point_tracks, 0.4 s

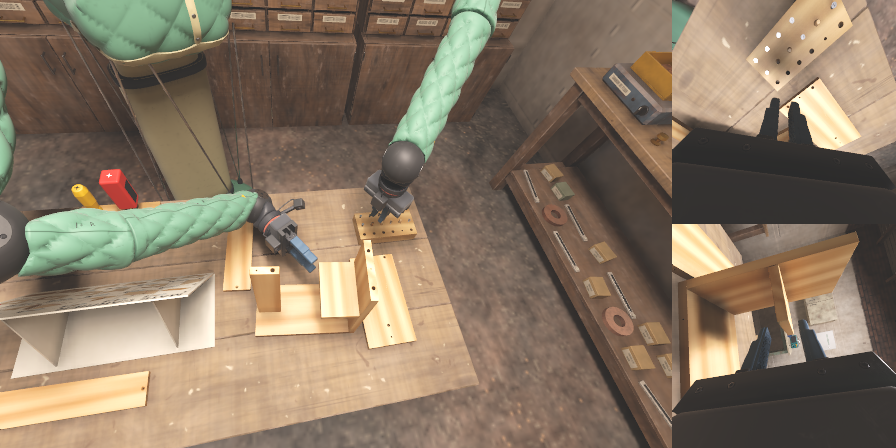R -60 91 771, 70 66 -29, 13 -51 -85, 40. L 113 -24 865, -13 51 85, 71 65 -28, 14. Base. Camera 868, 13 -51 -85
0: (276.6, 228.1, 0.806)
1: (308.7, 266.6, 0.797)
2: (310.4, 256.2, 0.746)
10: (390.2, 186.6, 0.763)
11: (382.6, 218.0, 0.860)
12: (373.0, 209.7, 0.870)
base: (0.000, 0.000, 0.000)

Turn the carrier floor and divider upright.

0: (283.3, 234.4, 0.799)
1: (315.5, 273.7, 0.789)
2: (317.6, 263.7, 0.739)
10: (390.1, 186.5, 0.763)
11: (382.4, 217.9, 0.860)
12: (373.0, 209.8, 0.870)
